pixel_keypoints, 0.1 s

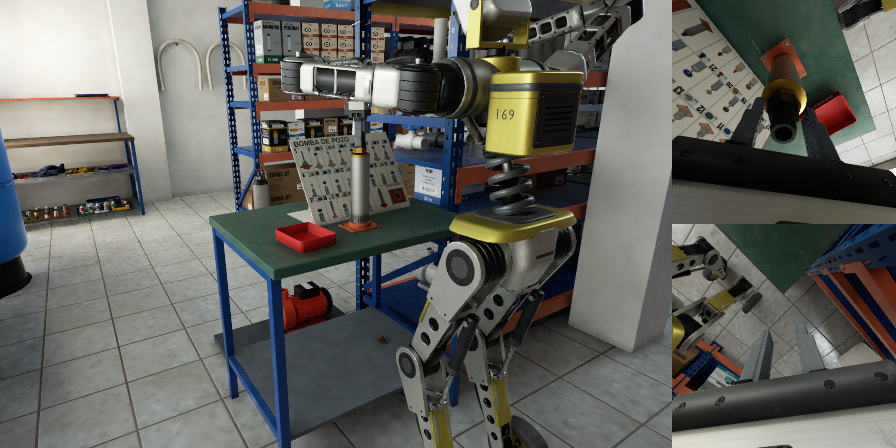R 489 -338 1350, -10 95 30, 2 -30 95, 28. L 74 -250 1317, 2 95 30, -24 29 -93, 44. Base. Camera 426, -2 -95 -30

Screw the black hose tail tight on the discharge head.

R663276500 L523314500527377500520374500
